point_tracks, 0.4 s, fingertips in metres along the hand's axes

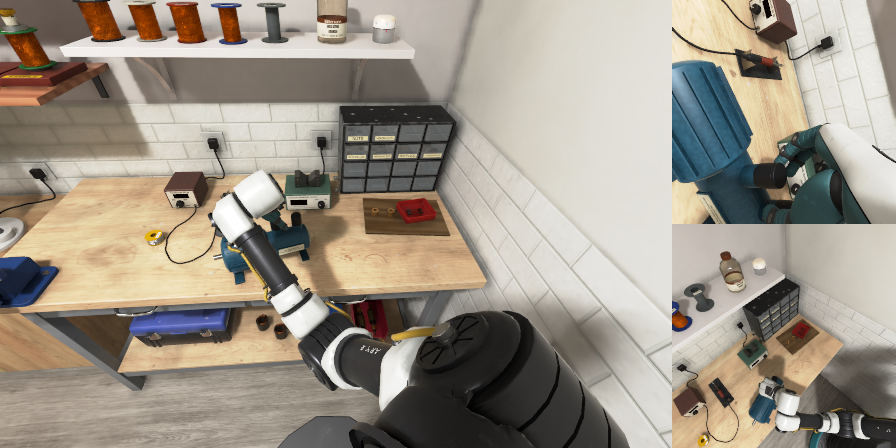R -150 -9 737, 32 50 81, -59 -56 58, 38, tips 15 21 124, 24 74 125, 7 73 125, -10 40 66, -21 39 60. Base. Head -46 42. Camera 1465, 2 -73 -68
0: (252.7, 193.1, 0.641)
1: (283.4, 225.7, 0.721)
2: (273.1, 213.6, 0.754)
3 thumb: (0.015, 0.021, 0.124)
4 index: (0.024, 0.074, 0.125)
5 middle: (0.007, 0.073, 0.125)
6 ring: (-0.010, 0.040, 0.066)
7 little: (-0.021, 0.039, 0.060)
base: (0.000, 0.000, 0.000)
head: (-0.799, 0.728)

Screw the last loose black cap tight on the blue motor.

0: (240.5, 192.8, 0.641)
1: (272.4, 225.4, 0.721)
2: (263.1, 213.7, 0.754)
4 index: (0.023, 0.071, 0.125)
5 middle: (0.007, 0.072, 0.126)
